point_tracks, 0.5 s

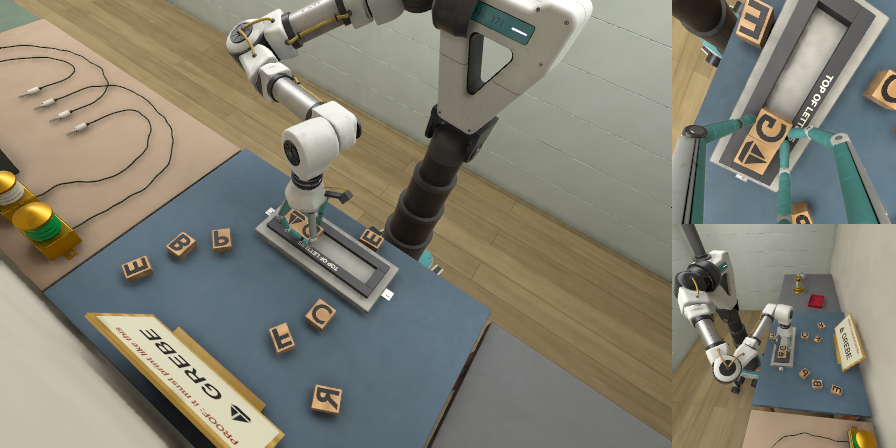R -77 29 869, -10 57 82, -60 62 -51, 39, tips 0 -54 201, 10 6 199, -9 7 199. Base. Camera 779, 11 -57 -81
0: (304.4, 204.5, 0.771)
1: (310.6, 227.5, 0.884)
2: (294.8, 243.1, 0.854)
3: (0.000, -0.054, 0.201)
4: (0.010, 0.006, 0.199)
5: (-0.009, 0.007, 0.199)
base: (0.000, 0.000, 0.000)

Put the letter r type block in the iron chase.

0: (304.6, 204.5, 0.771)
1: (313.1, 225.2, 0.888)
2: (292.1, 245.8, 0.849)
3: (0.000, -0.063, 0.200)
4: (0.019, 0.011, 0.200)
5: (-0.018, 0.011, 0.199)
